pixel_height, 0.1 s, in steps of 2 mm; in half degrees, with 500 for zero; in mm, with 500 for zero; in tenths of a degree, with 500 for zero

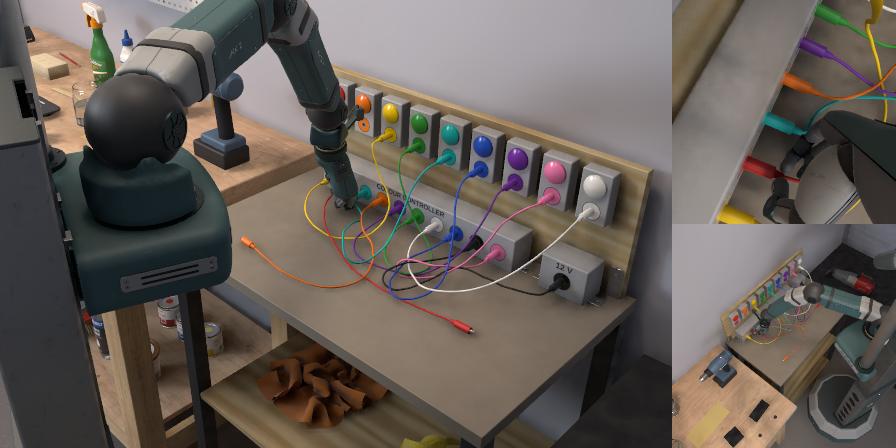R -6 772 1440, -22 70 67, 42 69 -59, 2, tips 18 34 106, 19 59 107, 6 44 70. Base. Camera 1656, 0 51 86, 100 1 0

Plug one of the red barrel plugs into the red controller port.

R335193442500499500507t500496500i498506501m500500502
